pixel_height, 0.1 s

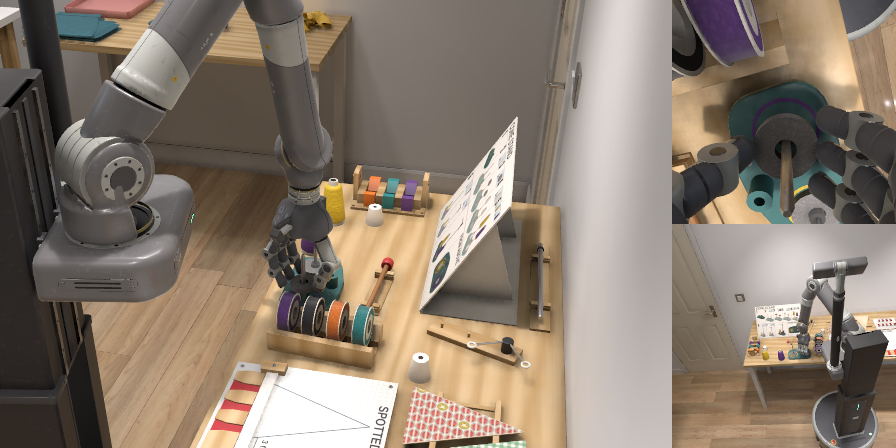R -53 940 1397, 0 100 -1, -82 0 57, 49, tips 0 -35 176, 30 33 178, 0 37 179, -30 33 178. Base. Camera 1010, 1 51 86, 100 -1 0

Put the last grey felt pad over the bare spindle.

R303278062500500500486t500502500i500500500m500496499r500500500 B500500500
